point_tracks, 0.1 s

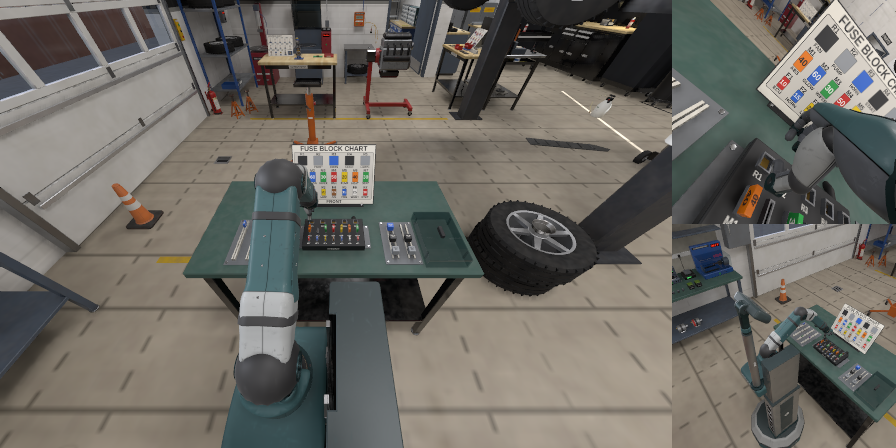R -117 -40 1041, 0 69 73, 3 -73 69, 21, tips 16 21 106, 17 72 108, 7 43 74. Base. Head -90 47. Camera 817, 0 -69 -73
0: (307.5, 194.1, 0.954)
1: (309.3, 217.4, 1.027)
2: (310.2, 211.2, 1.055)
3: (0.016, 0.021, 0.106)
4: (0.017, 0.072, 0.108)
5: (0.007, 0.043, 0.074)
base: (0.000, 0.000, 0.000)
head: (-1.570, 0.814)

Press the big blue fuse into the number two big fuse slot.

0: (307.4, 194.1, 0.954)
1: (309.3, 217.4, 1.027)
2: (310.2, 211.2, 1.056)
5: (0.007, 0.043, 0.073)
